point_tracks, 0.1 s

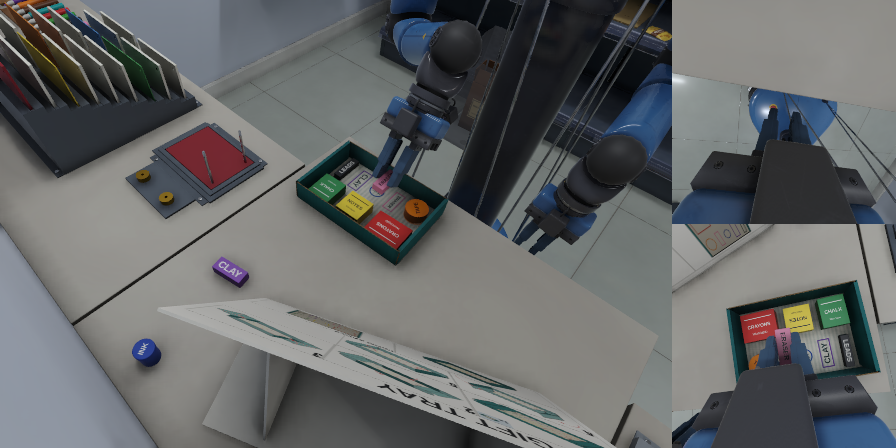R 89 -84 694, -42 82 38, -74 -55 38, 21. L 367 41 771, -25 62 75, -73 -63 28, 19. Base. Camera 1384, 4 -61 -79
0: (421.0, 109.9, 0.648)
1: (396.0, 180.6, 0.686)
2: (377.2, 168.6, 0.702)
10: (568.2, 203.6, 0.681)
11: (516.9, 237.8, 0.776)
12: (534.5, 250.9, 0.765)
base: (0.000, 0.000, 0.000)

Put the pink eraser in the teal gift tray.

0: (433.3, 105.3, 0.658)
1: (408.2, 175.1, 0.697)
2: (390.9, 164.7, 0.711)
10: (568.1, 203.7, 0.681)
11: (516.9, 237.9, 0.776)
12: (534.4, 251.0, 0.765)
